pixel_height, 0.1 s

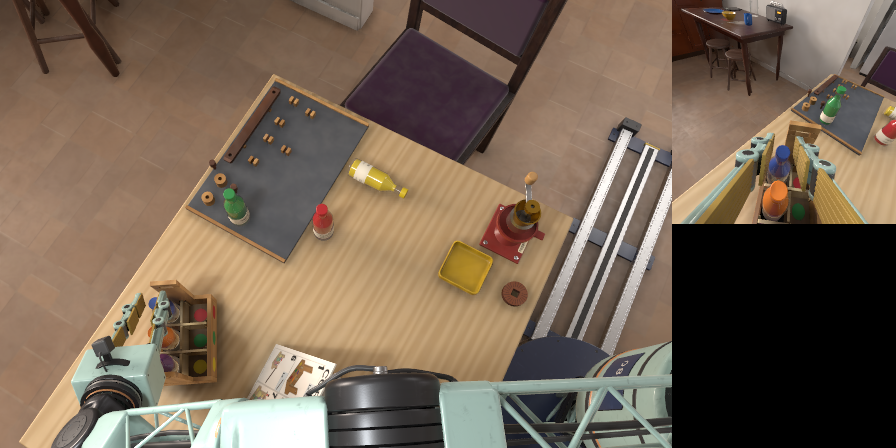R -368 1089 215, -6 67 74, 100 -1 9, 34. Base. Camera 1276, 0 94 33, 100 0 0

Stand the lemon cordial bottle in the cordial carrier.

R146301214504493495500 B500500500
